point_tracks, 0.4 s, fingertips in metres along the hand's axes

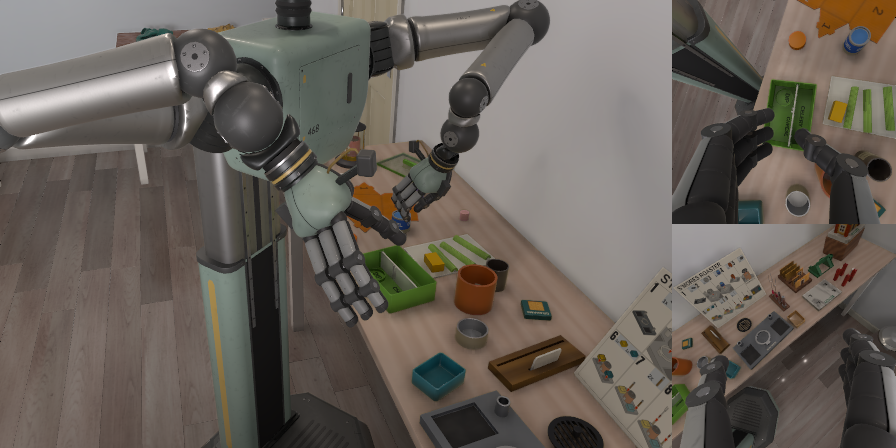R 52 53 718, 64 74 21, -34 52 -79, 126, tips 0 -75 145, 23 74 147, 0 74 147, -23 74 147. L 173 -37 1375, -33 62 71, 86 -11 50, 24, tips 0 22 145, 23 -20 147, 0 -20 147, -23 -20 146. Base. Camera 903, 1 -86 -51
0: (313.6, 192.1, 0.693)
1: (394.4, 234.5, 0.775)
2: (360.2, 304.8, 0.660)
3 thumb: (0.000, -0.075, 0.145)
4 index: (0.023, 0.074, 0.147)
5 middle: (0.000, 0.074, 0.147)
6 ring: (-0.023, 0.074, 0.147)
10: (433.7, 171.0, 1.290)
11: (417.9, 205.8, 1.386)
12: (402.8, 207.7, 1.364)
13 thumb: (0.000, 0.022, 0.145)
14 index: (0.023, -0.020, 0.147)
15 middle: (0.000, -0.020, 0.147)
16 ring: (-0.023, -0.020, 0.146)
base: (0.000, 0.000, 0.000)

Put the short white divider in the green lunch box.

0: (313.6, 192.0, 0.693)
1: (394.4, 234.6, 0.775)
2: (360.2, 304.8, 0.660)
10: (456.5, 165.8, 1.245)
11: (439.2, 204.1, 1.338)
12: (426.9, 209.3, 1.311)
13 thumb: (0.000, 0.021, 0.145)
14 index: (0.023, -0.020, 0.146)
15 middle: (0.000, -0.020, 0.146)
